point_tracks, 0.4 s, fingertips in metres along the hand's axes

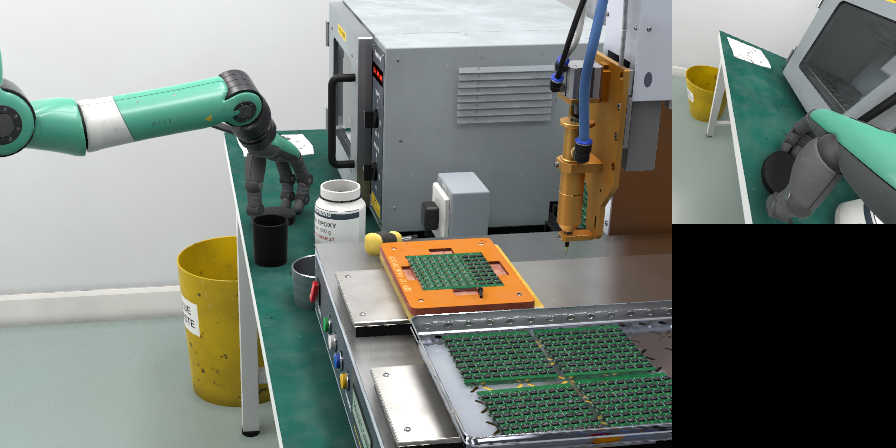R -108 -24 1977, 0 93 36, 56 -30 78, 74, tips 21 10 153, 30 103 154, 6 105 154. Camera 702, 0 -93 -36
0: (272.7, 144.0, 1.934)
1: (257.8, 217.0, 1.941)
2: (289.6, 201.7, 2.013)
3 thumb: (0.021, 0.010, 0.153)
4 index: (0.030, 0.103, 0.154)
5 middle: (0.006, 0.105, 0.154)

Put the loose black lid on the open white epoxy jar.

0: (272.4, 146.0, 1.935)
1: (261.0, 217.0, 1.949)
2: (285.4, 205.4, 2.005)
3 thumb: (0.021, 0.016, 0.153)
4 index: (0.030, 0.096, 0.154)
5 middle: (0.006, 0.098, 0.154)
